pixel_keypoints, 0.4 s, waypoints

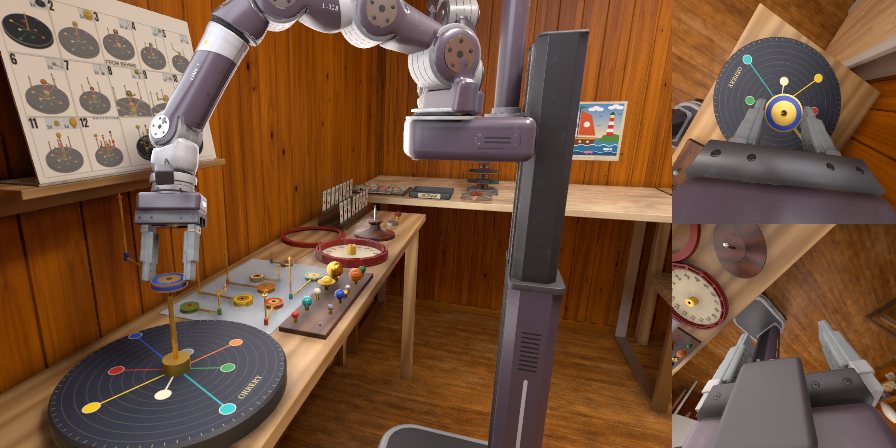R 309 -235 1456, 0 97 24, 75 -16 64, 94. L -254 75 644, 2 99 -17, -100 1 -4, 50. Base. Camera 426, 0 -97 -24

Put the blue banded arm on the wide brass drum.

R590344500578398500598395500 L340515523317629524356628523 B500500500
